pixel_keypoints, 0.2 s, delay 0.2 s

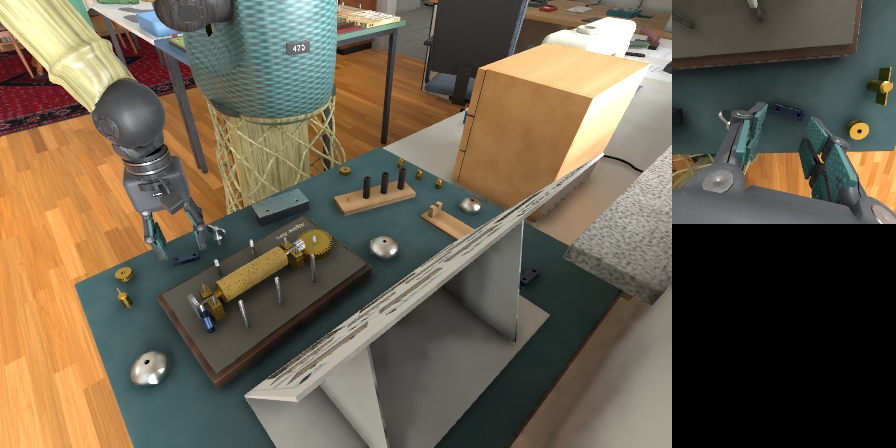R -274 26 632, 0 75 66, -93 25 -27, 53. Base. Camera 470, -1 -76 -65

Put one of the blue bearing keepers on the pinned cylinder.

R326452521368525516325541517 B500500500
